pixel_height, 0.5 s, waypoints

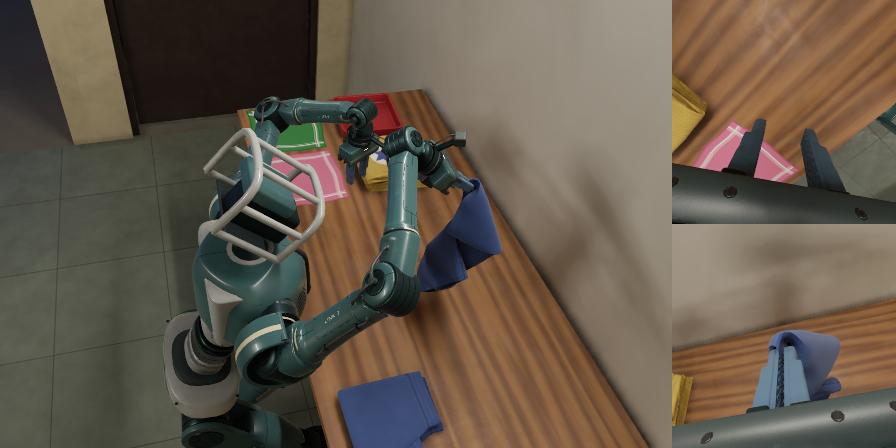R 328 919 1048, 75 64 19, 24 0 -97, 3. L 112 1153 1335, 0 100 1, -71 1 -71, 38. Base. Camera 1384, 3 71 70, 100 -5 0

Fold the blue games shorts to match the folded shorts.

R465183466500500500502 L355175231500500500500 B499584500
